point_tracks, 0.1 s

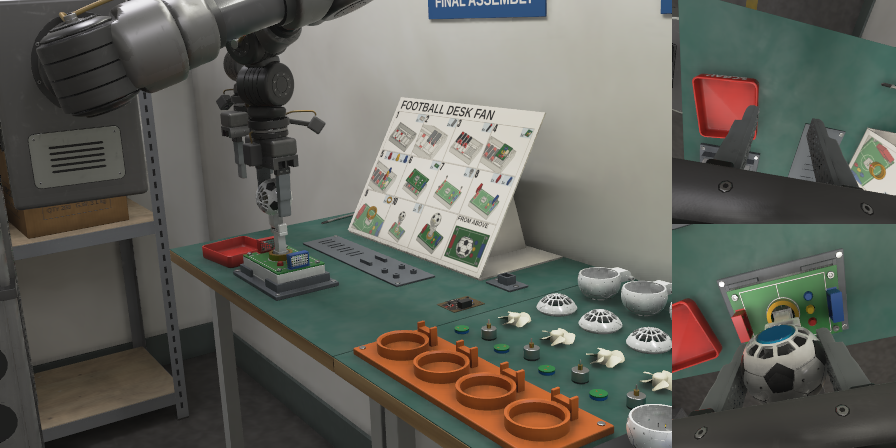R -104 -31 1460, 6 97 25, 50 19 -85, 60. L -161 -108 1698, 6 97 25, 87 -18 47, 46. Base. Camera 469, -6 -97 -25
0: (268.9, 135.9, 1.431)
1: (264.7, 201.2, 1.494)
2: (284.9, 209.0, 1.426)
10: (249.2, 109.0, 1.668)
11: (269.5, 166.5, 1.713)
12: (239.4, 171.4, 1.682)
base: (0.000, 0.000, 0.000)

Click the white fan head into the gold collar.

0: (268.9, 136.6, 1.431)
1: (266.0, 202.3, 1.490)
2: (283.7, 209.1, 1.431)
10: (249.2, 109.2, 1.668)
11: (269.5, 166.7, 1.713)
12: (239.4, 171.6, 1.682)
